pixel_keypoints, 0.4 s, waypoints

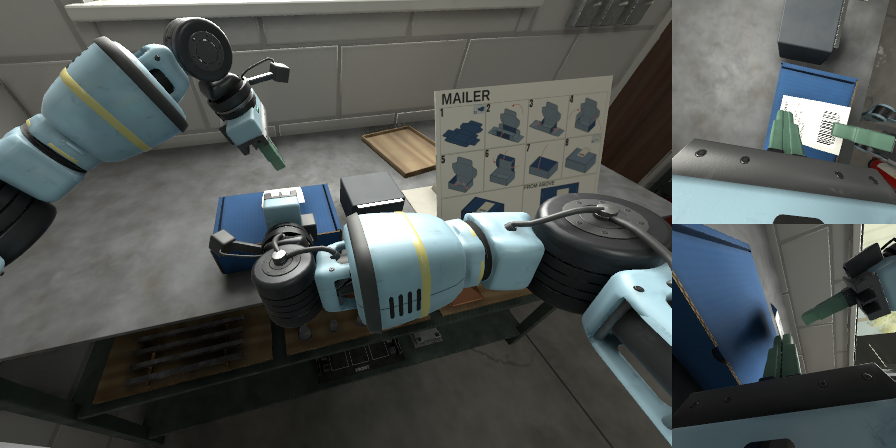R -94 -38 470, -20 -52 83, -3 -85 -53, 0. L -113 -120 509, 34 54 77, 21 75 -62, 0. Base. Head 6 44. Camera 429, 0 -71 -70

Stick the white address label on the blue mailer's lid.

R452548533449495526448481526 L408355540445432533444423532 B500500500
